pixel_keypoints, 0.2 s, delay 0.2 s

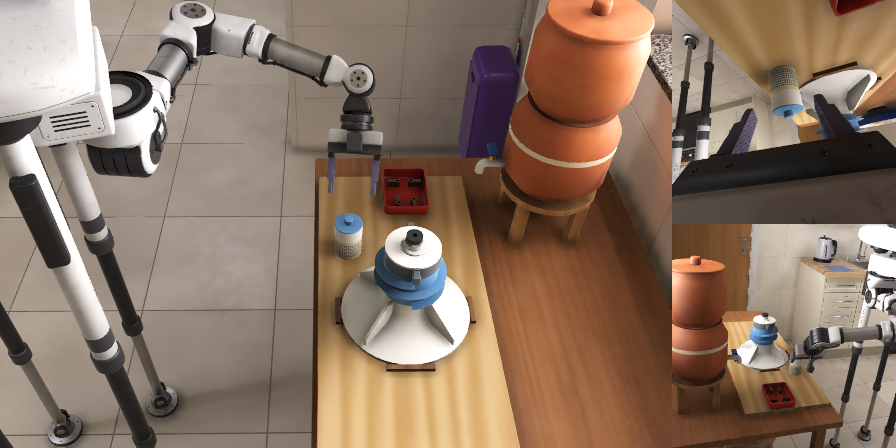R 34 -74 1403, -7 100 7, 100 7 -5, 76. Camera 1078, 1 -70 -72

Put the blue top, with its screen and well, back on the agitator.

R517400504490484503536488504
